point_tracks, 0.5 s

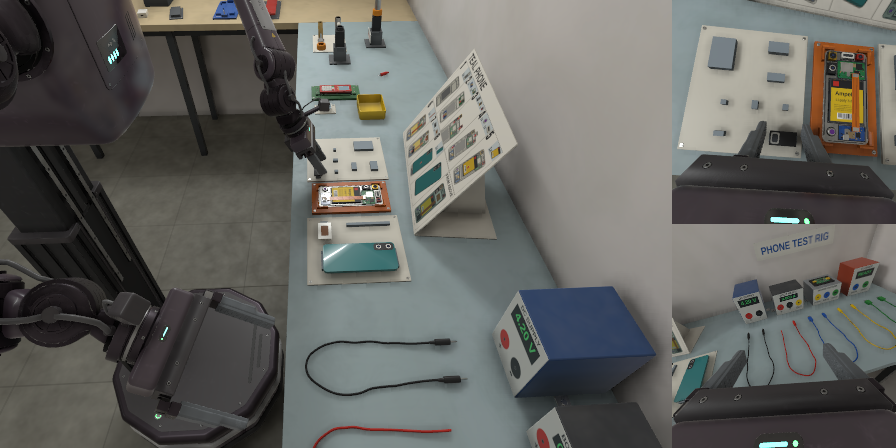R -102 172 468, 88 39 26, -15 77 -62, 110. L -39 -162 1042, 45 59 66, 5 73 -69, 49. Base. Camera 681, 0 -69 -73
0: (148.9, 335.3, 0.436)
1: (264.2, 316.8, 0.509)
2: (233.0, 425.7, 0.427)
10: (297.1, 128.3, 0.962)
11: (320.8, 170.5, 1.018)
12: (320.1, 154.4, 1.066)
base: (0.000, 0.000, 0.000)

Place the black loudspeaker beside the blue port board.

0: (149.0, 335.5, 0.436)
1: (264.3, 317.0, 0.509)
2: (233.0, 425.9, 0.427)
10: (297.3, 130.8, 0.967)
11: (320.8, 172.7, 1.023)
12: (320.0, 156.6, 1.071)
